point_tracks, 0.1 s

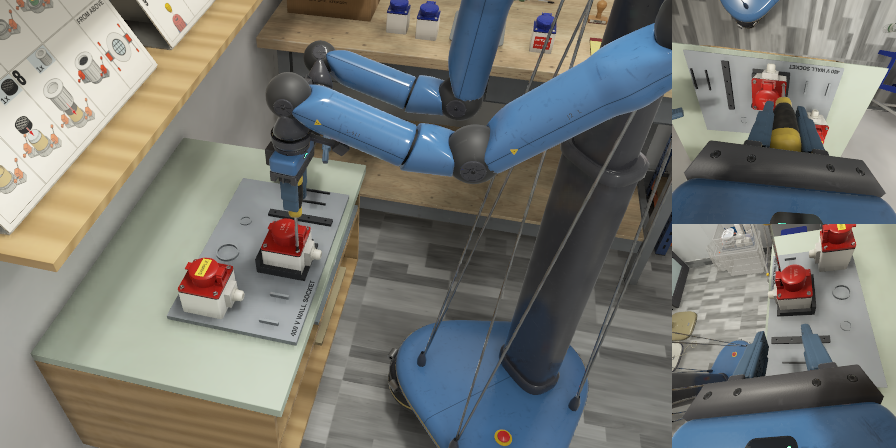R -52 -148 1394, -8 99 -10, -99 -7 8, 47. L -77 -49 1197, 0 72 69, -32 66 -68, 30. Base. Camera 1025, -1 -72 -69
0: (315.6, 102.1, 1.406)
1: (326.4, 156.4, 1.391)
2: (295.8, 154.5, 1.397)
10: (290.7, 145.6, 1.113)
11: (289.0, 205.5, 1.180)
12: (298.7, 188.7, 1.214)
base: (0.000, 0.000, 0.000)

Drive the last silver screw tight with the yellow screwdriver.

0: (315.5, 102.2, 1.406)
1: (326.4, 156.5, 1.391)
2: (295.8, 154.6, 1.397)
10: (289.9, 146.8, 1.115)
11: (289.5, 200.7, 1.193)
12: (297.4, 195.7, 1.203)
